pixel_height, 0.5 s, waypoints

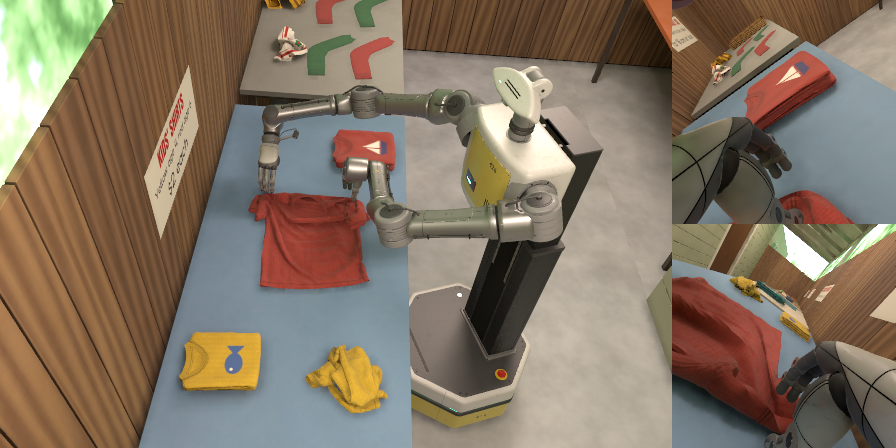R -168 1541 1566, -3 95 -31, -10 -31 -95, 46, tips 14 20 134, 25 82 135, 6 81 135, -12 82 131. L 128 1542 1543, 0 100 -4, 7 -4 -100, 44, tips 14 -21 134, 24 -81 135, 7 -81 135, -11 -82 131. Base. Camera 1590, 3 74 67, 100 -4 0

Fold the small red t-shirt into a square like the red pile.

R279173114525519495501t500499500i500500500m500501500r500500500 L349183115505491500499t500500500i500500500m500500500r500500500
